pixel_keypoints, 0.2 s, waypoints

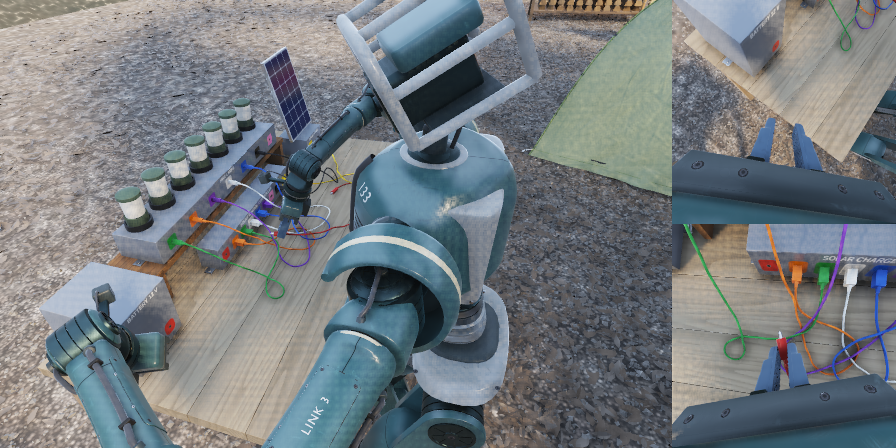R -142 19 1150, -33 75 57, 0 -60 80, 12. L -301 227 700, -3 42 91, 99 -11 8, 25. Base. Camera 813, -5 -79 -61

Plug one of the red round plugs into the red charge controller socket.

R441473487429527498431520489 L281692500327706500299711500 B500500500
